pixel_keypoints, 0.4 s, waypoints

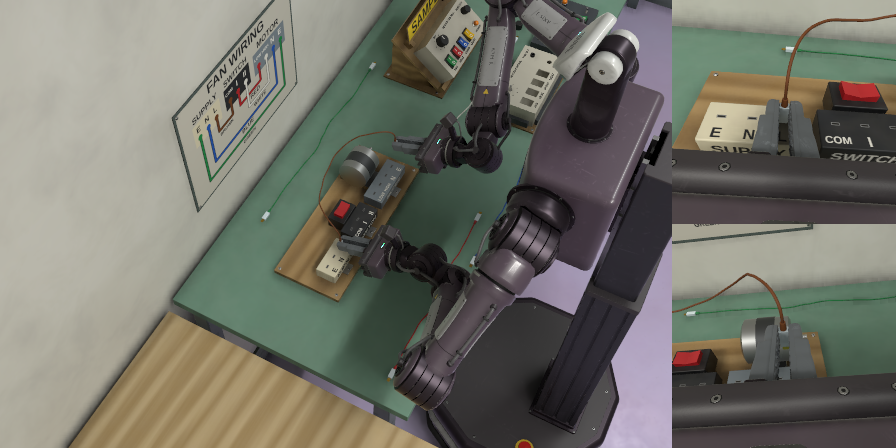R 144 -182 1943, -82 -17 55, 48 -73 48, 8. L 20 43 1908, -82 -18 54, 48 -73 49, 8. Base. Camera 1667, -2 -56 -83

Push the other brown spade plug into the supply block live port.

R608389500559383501563375499 L553544500510523500506533502 B500500500
